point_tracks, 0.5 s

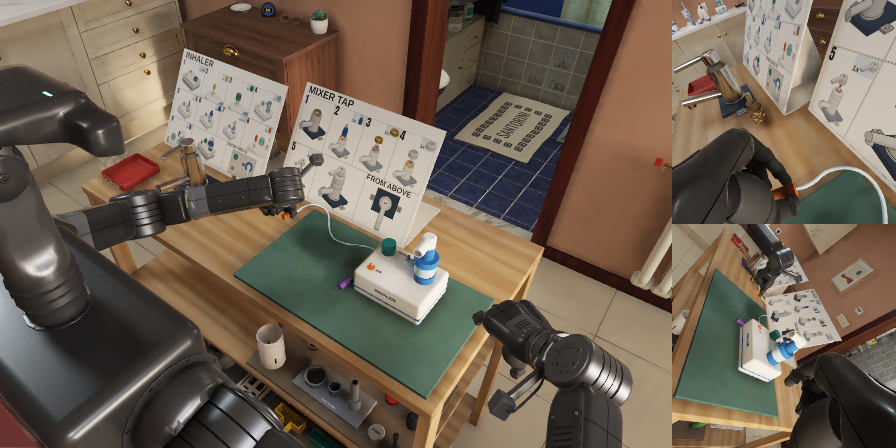R 255 193 806, 13 47 87, -46 -75 47, 56, tips 15 -1 125, 16 95 126, 7 43 74, -10 40 66, -21 39 60. L -117 -30 1269, 25 55 80, 70 47 -54, 2, tips 15 -35 124, 16 -60 125, 6 -44 72, -10 -40 64, -21 -39 57. Base. Camera 883, -1 -75 -66
0: (508.6, 321.7, 0.701)
1: (510.3, 365.4, 0.788)
2: (481.4, 324.1, 0.824)
3: (0.015, -0.001, 0.125)
4: (0.016, 0.095, 0.126)
5: (0.007, 0.043, 0.074)
6: (-0.010, 0.040, 0.066)
7: (-0.021, 0.039, 0.060)
10: (271.5, 181.7, 1.173)
11: (291.1, 213.2, 1.263)
12: (285.4, 209.2, 1.275)
13: (0.015, -0.035, 0.124)
14: (0.016, -0.060, 0.125)
15: (0.006, -0.044, 0.072)
16: (-0.010, -0.040, 0.064)
17: (-0.021, -0.039, 0.057)
base: (0.000, 0.000, 0.000)

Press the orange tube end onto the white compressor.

0: (507.9, 321.4, 0.701)
1: (509.7, 365.2, 0.788)
2: (480.8, 323.9, 0.824)
3: (0.015, -0.001, 0.124)
5: (0.007, 0.044, 0.074)
10: (239.5, 177.8, 1.180)
11: (262.6, 213.0, 1.259)
12: (260.3, 208.2, 1.273)
13: (0.015, -0.040, 0.123)
14: (0.016, -0.056, 0.124)
15: (0.006, -0.044, 0.068)
16: (-0.010, -0.041, 0.059)
17: (-0.021, -0.040, 0.054)
